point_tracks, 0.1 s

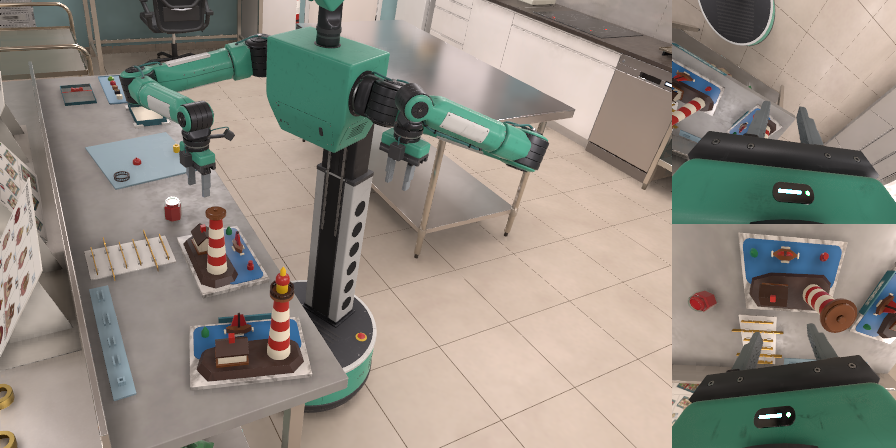R -381 -105 1540, -10 82 56, 66 48 -59, 67. L 153 -107 1379, -11 81 57, 77 43 -46, 40. Base. Camera 1085, 10 -82 -56
0: (196.0, 146.4, 1.474)
1: (189.9, 178.7, 1.566)
2: (205.8, 192.2, 1.515)
10: (405.6, 136.6, 1.311)
11: (406.7, 184.9, 1.366)
12: (386.8, 175.3, 1.393)
base: (0.000, 0.000, 0.000)

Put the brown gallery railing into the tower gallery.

0: (186.6, 143.8, 1.513)
1: (181.2, 175.3, 1.606)
2: (196.3, 188.5, 1.555)
10: (405.7, 136.7, 1.311)
11: (406.8, 185.0, 1.366)
12: (386.9, 175.4, 1.393)
